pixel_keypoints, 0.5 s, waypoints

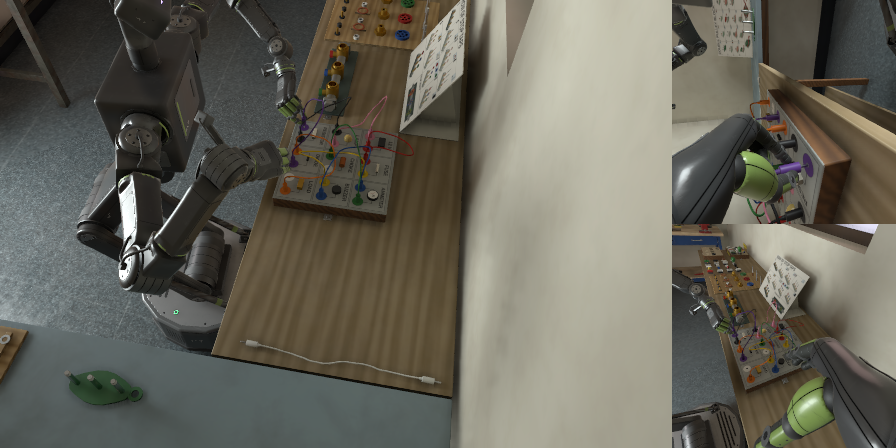R -178 -126 1158, -31 18 94, 81 -47 35, 96, tips 15 -12 123, 21 106 124, 4 106 125, -13 107 122, -28 104 102. L -108 -330 1683, 62 69 36, 46 -70 55, 2, tips 16 -34 124, 16 -58 126, 6 -44 66, -10 -42 59, -21 -41 53. Base. Camera 1247, 2 -59 -81

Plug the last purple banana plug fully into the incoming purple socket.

R427386500394429500440396500t500500500i500500500 L440298501466341499464344502t502494499i501506498m500500500r500500500l500500499 B500500500
